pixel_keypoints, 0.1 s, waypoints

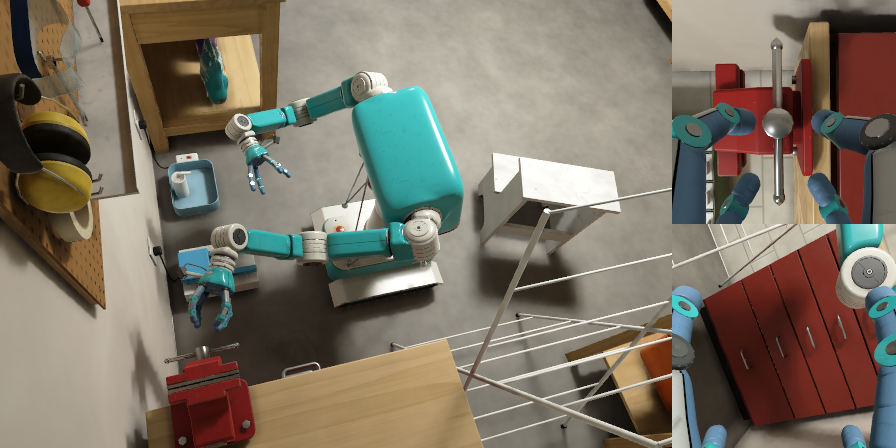R -212 -140 1644, 52 85 -12, -70 35 -62, 126, tips 0 -73 123, 72 0 123, 0 72 123, -72 0 123. L -295 225 1155, -15 89 -43, -78 17 61, 53, tips 0 33 123, 33 0 123, 0 -33 123, -33 0 123. Camera 2096, 13 -43 -89

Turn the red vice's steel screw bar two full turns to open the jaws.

R416390500451425500417445500 L376579491358656489376652494t500496500i496500500m500504500r504500500
